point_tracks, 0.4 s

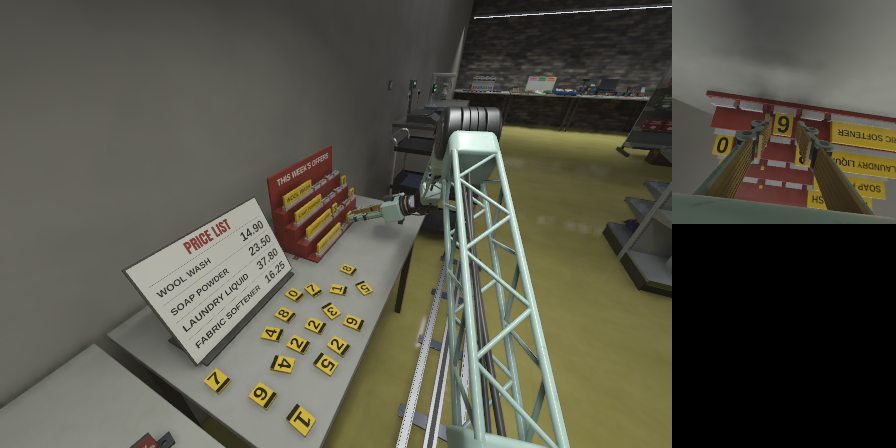R 94 -41 1248, -80 15 58, -46 48 -75, 48. Base. Head -23 32. Camera 689, 0 -85 -53
0: (377.1, 209.9, 1.178)
1: (357.5, 211.2, 1.274)
2: (351.8, 217.7, 1.223)
base: (0.000, 0.000, 0.000)
head: (-0.403, 0.557)

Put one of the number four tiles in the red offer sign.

0: (375.9, 208.9, 1.110)
1: (356.5, 213.3, 1.208)
2: (350.7, 220.4, 1.157)
